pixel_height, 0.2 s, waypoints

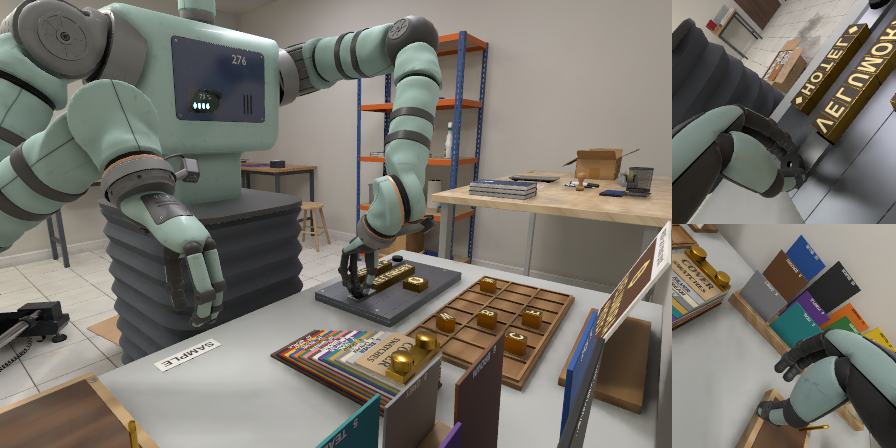R -142 161 345, 0 100 0, 76 0 -65, 33, tips 12 16 104, 18 62 105, 4 62 105. L 41 265 648, 0 100 0, 63 0 -77, 16, tips 13 -25 104, 20 -52 105, 5 -54 106. Base. Camera 303, 0 22 98, 100 0 0

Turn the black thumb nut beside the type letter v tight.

R191305143500500500501t500500500i500500500m500499500 L358286039499500500485t499480493i498507498m500511495 B500500500
